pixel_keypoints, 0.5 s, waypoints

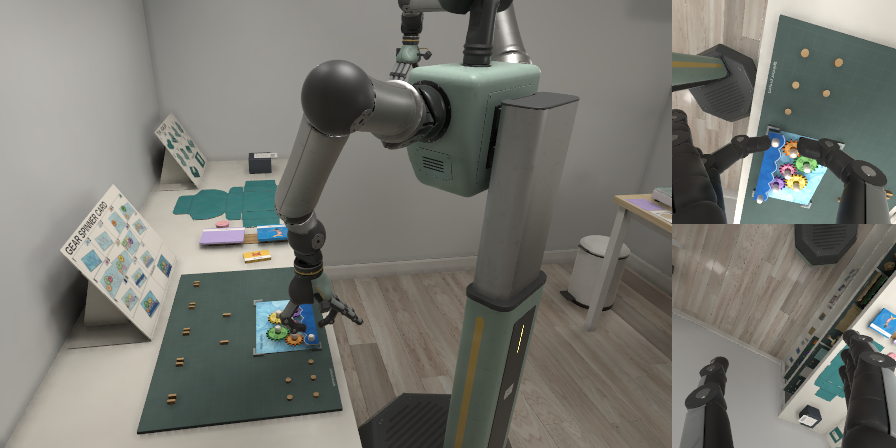R 262 -504 1685, -1 91 42, -72 28 -63, 126, tips 0 -75 145, 23 74 147, 0 74 147, -23 74 147. L -52 231 1009, 3 90 44, -95 17 -28, 25, tips 0 22 128, 23 -102 130, 0 -21 130, -23 -98 133. Base. Camera 744, 1 -91 -42

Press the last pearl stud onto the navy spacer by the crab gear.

R572243501 L473593479464665479486657481t500500500i500500500m500500500r500496496 B500500500
